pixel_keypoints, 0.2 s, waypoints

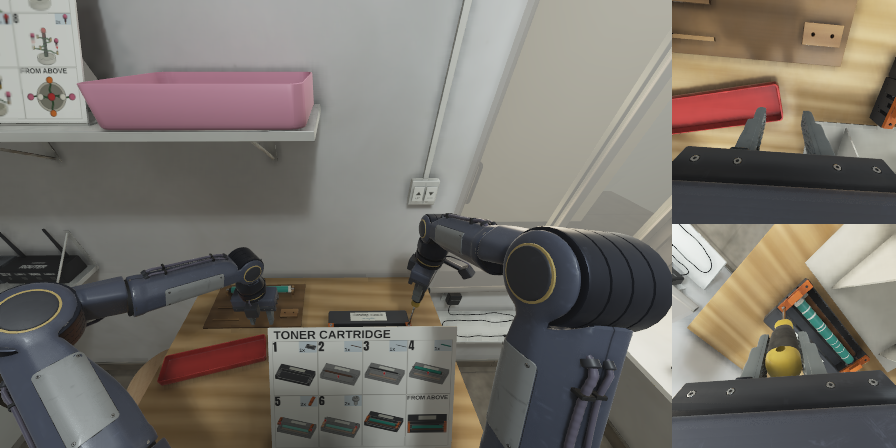R 234 191 678, 0 81 59, -60 47 -65, 32. L -214 277 700, 0 81 59, 100 -1 1, 42. Base. Camera 765, 0 -81 -59

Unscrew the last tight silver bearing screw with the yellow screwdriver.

R591556504582598489580605519 L417602500 B500500500
